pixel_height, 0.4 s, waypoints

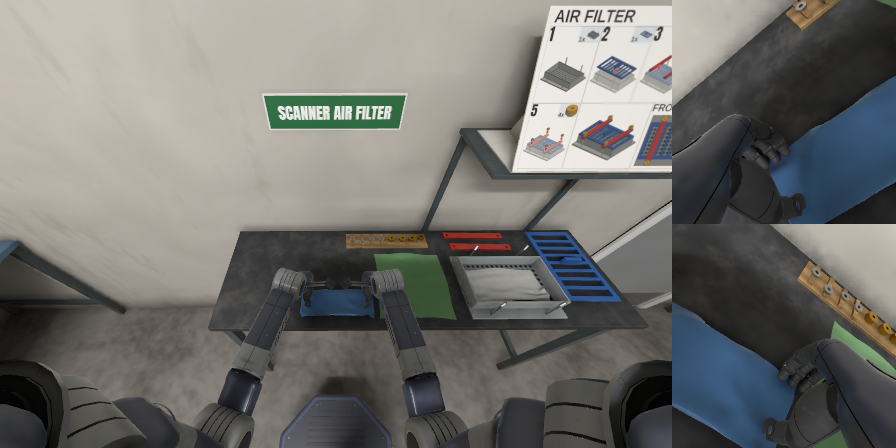R 101 764 344, -6 98 -21, 0 21 98, 45, tips 15 16 124, 21 76 126, 4 77 125, -13 77 122, -28 80 110. L -90 765 343, 5 98 -21, 0 -21 -98, 45, tips 15 -17 124, 21 -76 125, 4 -77 126, -13 -77 122, -28 -79 109. Base. Head 0 49. Camera 789, 0 75 66, 100 0 0

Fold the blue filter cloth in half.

R365296021500500500499t500500500i500500500m500500500r500500500l500500500 L308296020500500500499t500501500i500501501m500500500r500500501l500500500 B500500500
